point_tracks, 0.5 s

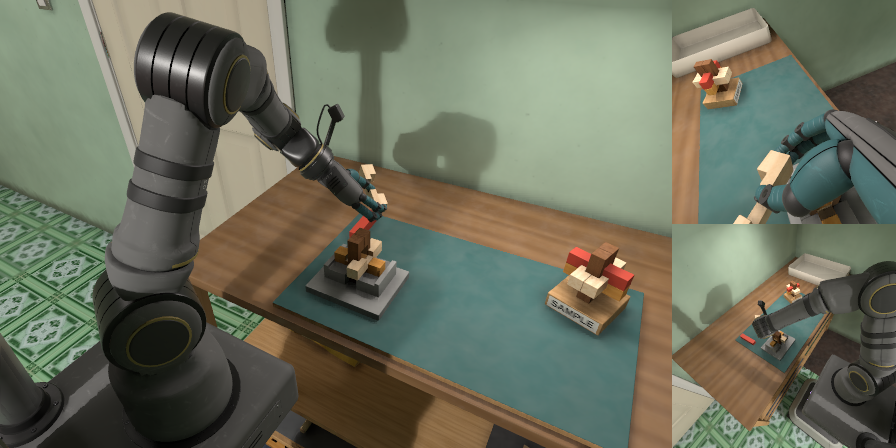R 70 -46 829, 64 18 75, 35 80 -49, 33, tips 14 17 104, 17 62 105, 3 62 106. Base. Camera 1462, -4 -81 -58
0: (331.0, 180.4, 0.739)
1: (368.4, 186.1, 0.842)
2: (379.9, 208.6, 0.816)
3: (0.014, 0.017, 0.104)
4: (0.017, 0.062, 0.105)
5: (0.003, 0.062, 0.106)
base: (0.000, 0.000, 0.000)

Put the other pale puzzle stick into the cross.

0: (274.2, 189.5, 0.802)
1: (330.7, 209.2, 0.867)
2: (330.5, 224.5, 0.842)
3: (0.015, 0.040, 0.097)
4: (0.017, 0.048, 0.102)
5: (0.004, 0.053, 0.103)
